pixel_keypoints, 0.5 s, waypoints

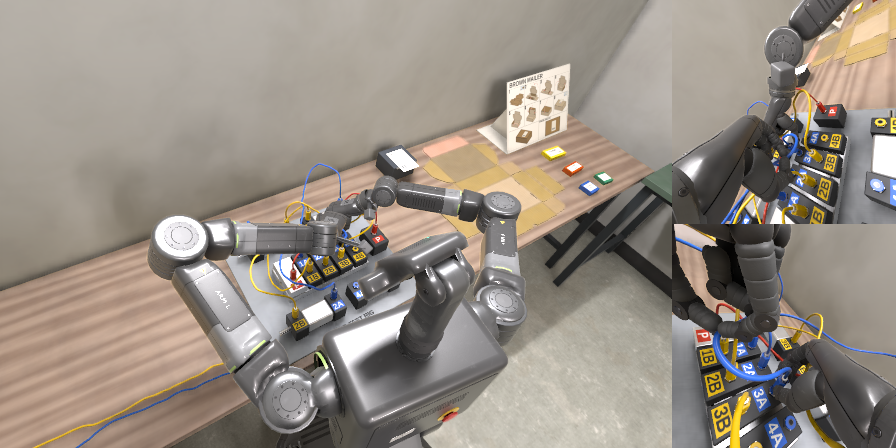R -11 31 1227, -25 77 58, -94 -35 6, 9, tips 15 35 124, 24 58 126, 6 59 125, -10 43 56, -22 42 51. L -3 44 1109, -5 49 87, -25 84 -49, 0, tips 17 -38 107, 19 -52 109, 7 -45 63, -10 -43 56, -22 -42 51. Base. Camera 1863, 10 -64 -76

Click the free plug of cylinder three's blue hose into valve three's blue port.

R505465495499513496492510495t502515495i498491497m499492497r500499500l500500500 L500490500t501491495i502509494m500500501r500500500l500500500 B500500500
